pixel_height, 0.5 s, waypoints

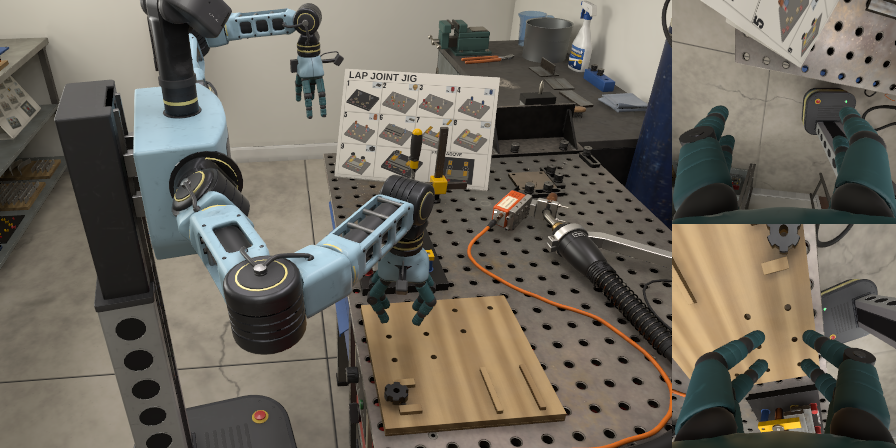R 105 672 799, 1 100 1, -99 1 12, 38, tips 18 -27 131, 19 27 131, -19 27 131, -19 -27 131. L -74 570 1525, 0 100 0, 27 0 -96, 112, tips 19 66 131, 19 -66 131, -19 -66 131, -19 66 131. Base. Camera 777, -1 53 85, 100 1 0

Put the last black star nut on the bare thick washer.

R397372078499471501501t500500500i500500500m500499500r500500500 L310103208500500500500 B500500500
